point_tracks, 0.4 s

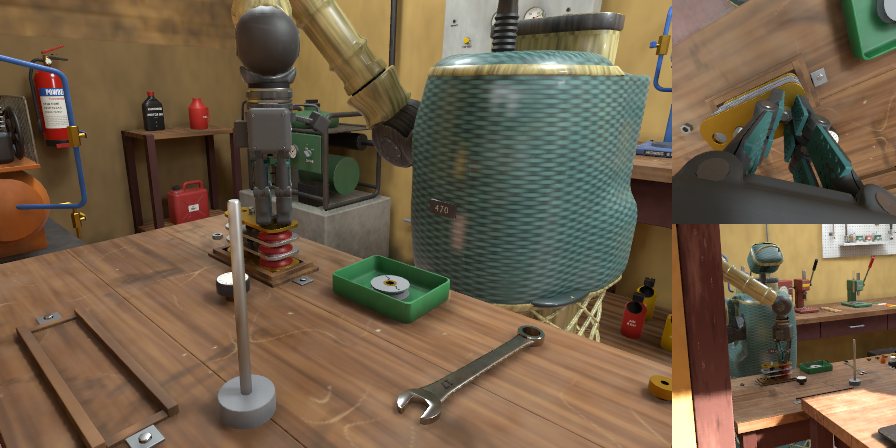R -92 -21 659, 0 95 30, 7 30 -95, 12. Camera 1075, 0 -95 -30
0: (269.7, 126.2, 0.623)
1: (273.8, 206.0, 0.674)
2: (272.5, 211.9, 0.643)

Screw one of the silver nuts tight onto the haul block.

0: (270.3, 125.5, 0.622)
1: (278.8, 207.1, 0.665)
2: (268.0, 209.6, 0.651)
